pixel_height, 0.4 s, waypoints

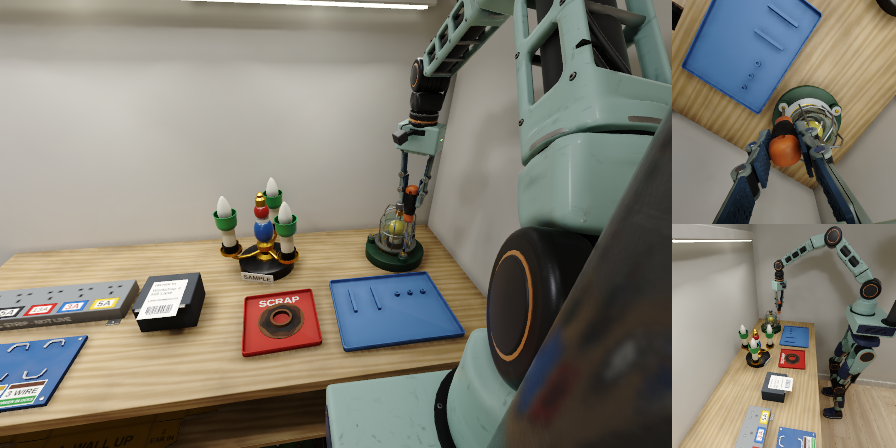R 199 345 724, 1 100 1, -85 0 53, 31. Base. Camera 580, 1 51 86, 100 -2 0

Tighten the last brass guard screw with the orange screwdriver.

R410197229500588501470 B500500500
